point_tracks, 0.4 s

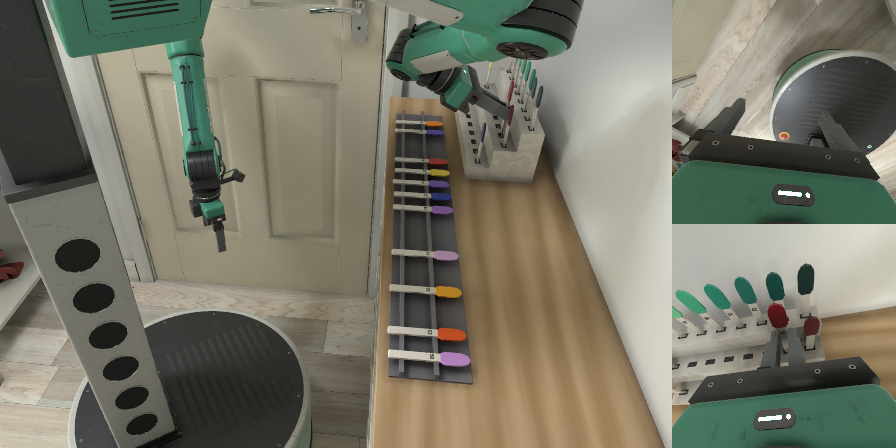R 315 -214 1008, 87 43 23, -10 62 -78, 11. L -317 25 1393, -1 78 62, 47 55 -69, 110. Camera 1412, 1 -78 -62
0: (449.7, 78.2, 0.981)
1: (501.0, 105.8, 1.021)
2: (503.4, 113.2, 0.996)
10: (206.6, 195.1, 1.318)
11: (221.2, 247.3, 1.348)
12: (205.5, 219.2, 1.438)

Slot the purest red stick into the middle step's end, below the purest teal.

0: (449.4, 79.8, 0.982)
1: (500.7, 107.8, 1.020)
2: (502.8, 114.3, 0.999)
10: (206.7, 195.2, 1.318)
11: (221.3, 247.3, 1.348)
12: (205.5, 219.2, 1.437)
